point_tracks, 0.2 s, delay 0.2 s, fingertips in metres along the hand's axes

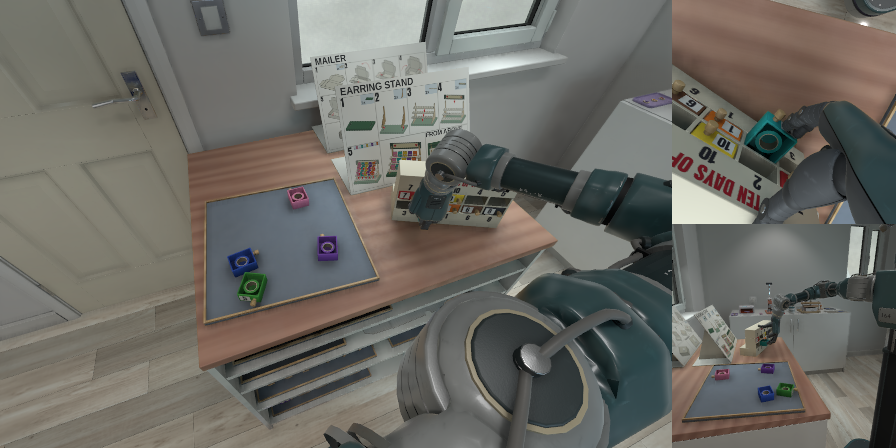R 224 -65 714, 9 -28 96, -6 96 29, 96, tips 15 -9 121, 23 102 125, 6 103 125, -10 40 66, -22 39 59. Base. Head -50 48. Camera 1424, 0 -67 -74
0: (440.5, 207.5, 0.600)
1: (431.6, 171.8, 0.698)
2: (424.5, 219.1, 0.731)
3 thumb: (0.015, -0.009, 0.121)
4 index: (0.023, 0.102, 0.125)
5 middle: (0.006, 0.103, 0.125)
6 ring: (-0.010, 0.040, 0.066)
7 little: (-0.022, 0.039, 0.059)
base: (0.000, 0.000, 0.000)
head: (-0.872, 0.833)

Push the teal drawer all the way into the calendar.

0: (440.3, 209.3, 0.607)
1: (431.7, 174.4, 0.703)
2: (425.1, 215.8, 0.737)
3 thumb: (0.011, -0.011, 0.121)
4 index: (0.024, 0.098, 0.127)
5 middle: (0.007, 0.098, 0.126)
7 little: (-0.021, 0.040, 0.059)
